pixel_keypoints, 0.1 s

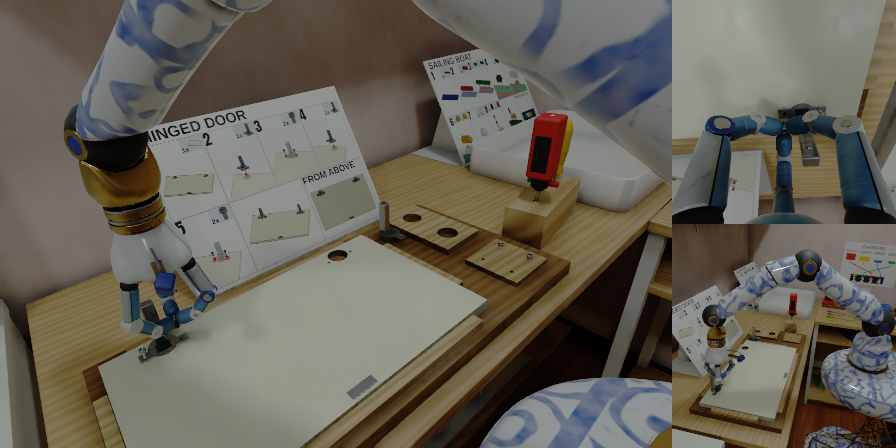R -210 129 527, 8 87 48, -100 10 0, 6, tips 0 -11 132, 10 5 133, -10 6 132. Base. Camera 416, -9 -87 -48

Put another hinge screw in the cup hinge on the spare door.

R314533503349646503333649503t500501499i499499499m501499499
